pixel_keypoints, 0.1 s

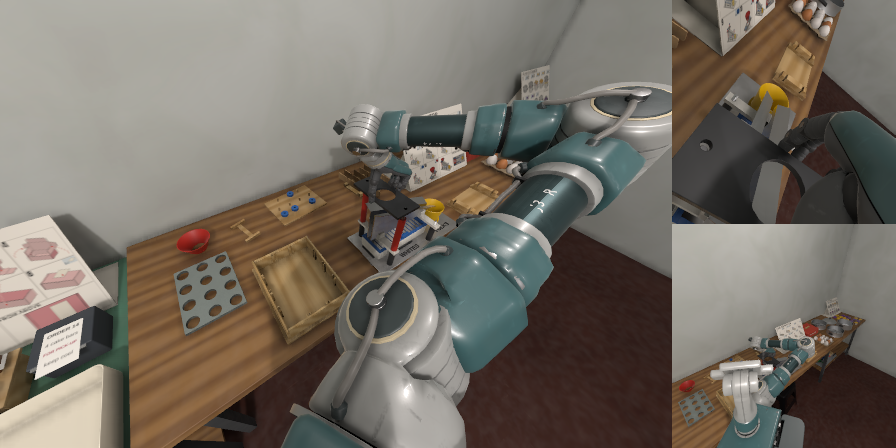R 132 -86 608, 2 71 71, 83 -40 39, 75, tips 15 3 125, 24 94 126, 7 94 125, -10 43 56, -22 42 51. Base. Head -65 45. Camera 626, 0 -70 -71

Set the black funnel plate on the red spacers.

R554391503536461508558445498t501516500i499493501m500492500r500500500l500500500 B500500500
